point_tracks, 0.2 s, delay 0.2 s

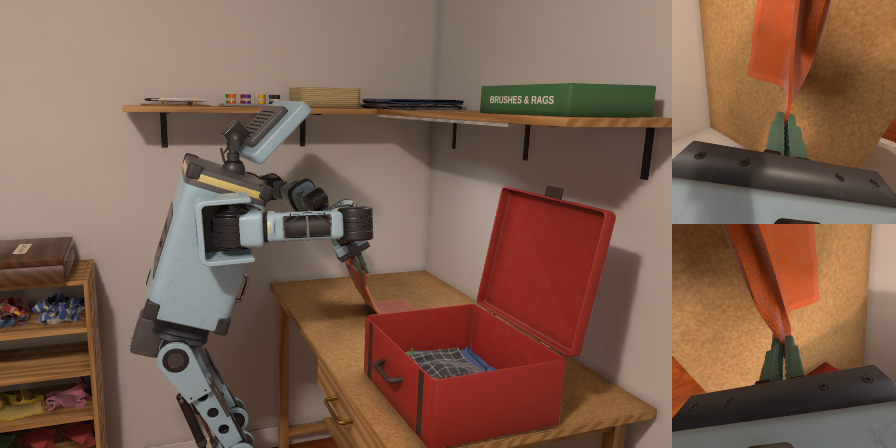R 93 160 1963, 43 85 30, 86 -49 14, 6. L 17 90 2161, 43 85 30, -86 49 -14, 3. Base. Camera 767, 2 -98 -21
0: (347.3, 240.4, 1.927)
1: (359.2, 272.2, 1.961)
2: (365.7, 268.4, 1.964)
10: (325.4, 219.7, 2.125)
11: (336.8, 248.7, 2.159)
12: (342.1, 245.7, 2.162)
base: (0.000, 0.000, 0.000)

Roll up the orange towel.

0: (345.6, 249.8, 1.932)
1: (351.3, 283.6, 1.961)
2: (358.3, 281.0, 1.966)
10: (323.2, 227.9, 2.129)
11: (328.2, 258.9, 2.158)
12: (333.2, 257.3, 2.163)
